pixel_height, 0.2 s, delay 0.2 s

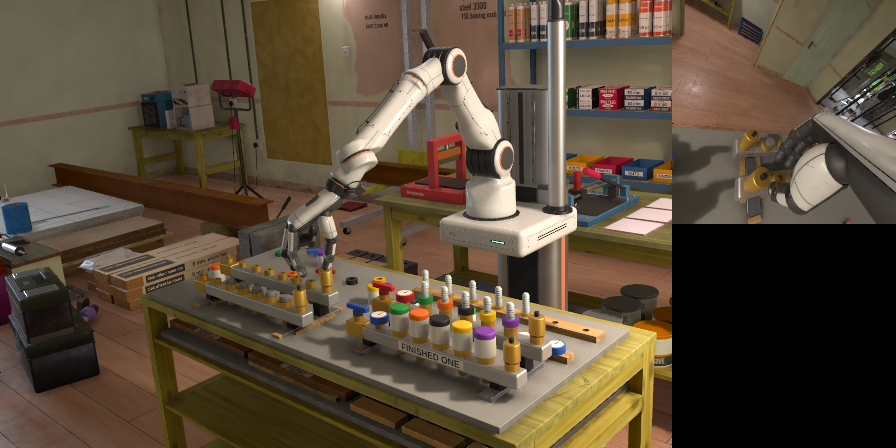R -105 592 1752, 0 100 0, -99 0 -15, 35, tips 21 38 177, 34 94 178, 9 94 178, -14 57 93, -30 55 84. Base. Camera 742, -2 27 96, 100 8 0

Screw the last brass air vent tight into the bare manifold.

R324271144501500499487t500505500i500492500m500493500r500500500l500500500 B500500500
